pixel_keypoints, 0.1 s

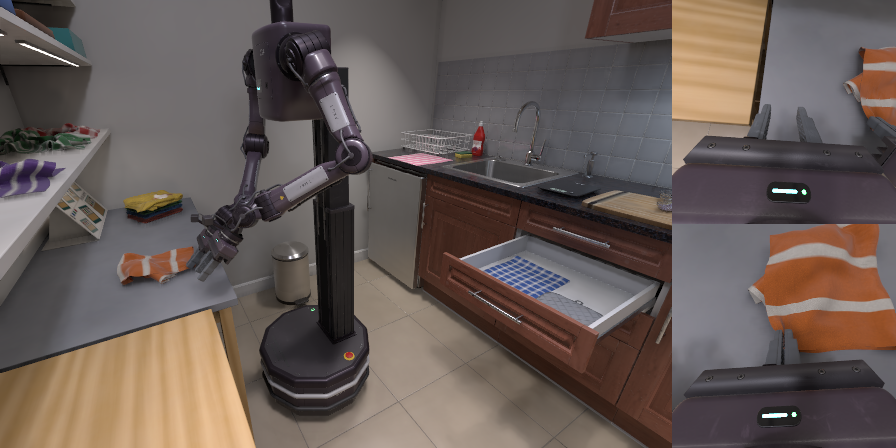R -505 139 1123, -62 78 -1, -47 -36 80, 2. L -392 142 941, -62 79 -2, -49 -37 79, 37. Base. Camera 1356, -2 -92 -39

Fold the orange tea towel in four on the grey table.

R375512502354553505355551498 L391522505 B500500500
